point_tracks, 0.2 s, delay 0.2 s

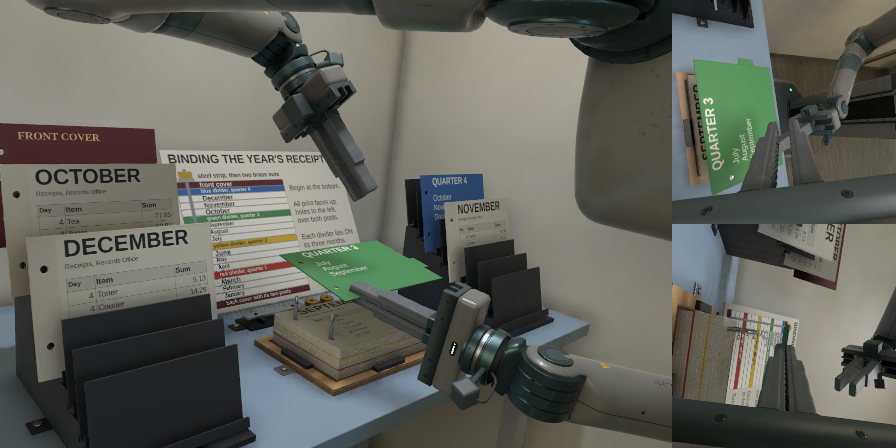R 33 94 787, -81 -35 48, 20 -92 -33, 1. L 38 -52 831, 51 86 -4, 60 -39 -70, 14. Base. Camera 383, 10 -97 -21
0: (437.3, 330.0, 0.730)
1: (357.5, 298.5, 0.790)
2: (360.8, 285.1, 0.783)
10: (318.8, 116.5, 0.836)
11: (368.6, 181.9, 0.820)
12: (353.8, 192.0, 0.843)
base: (0.000, 0.000, 0.000)

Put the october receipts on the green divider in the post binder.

0: (436.0, 332.6, 0.730)
1: (355.3, 313.0, 0.795)
2: (356.8, 299.5, 0.791)
10: (328.8, 128.5, 0.758)
11: (377.8, 206.1, 0.760)
12: (360.4, 212.3, 0.785)
